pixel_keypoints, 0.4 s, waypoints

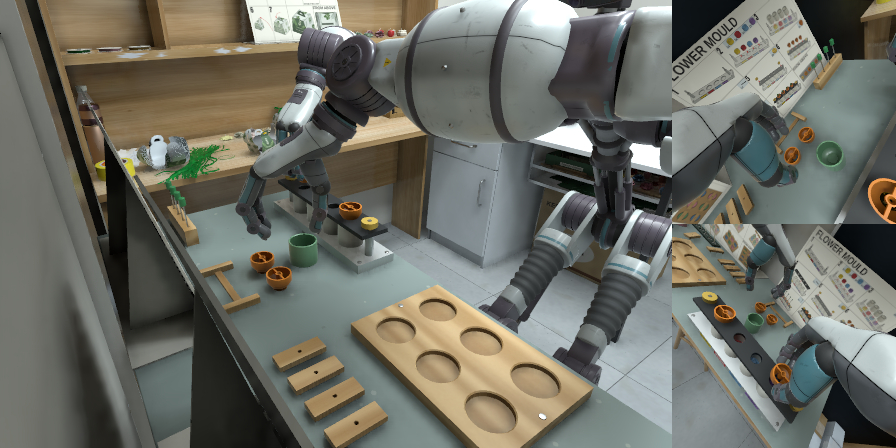R -70 -121 895, 3 90 44, -55 39 -74, 33, tips 22 28 153, 34 83 155, 9 81 154. L -74 -1 667, 1 89 45, 100 -5 6, 59, tips 21 -18 153, 34 -98 154, 9 -97 154. Camera 408, -2 -89 -45

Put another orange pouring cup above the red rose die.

R461330501472411494461419507t500507499i500495498m500498499 L438437507470540505417543507t500501500i500500500
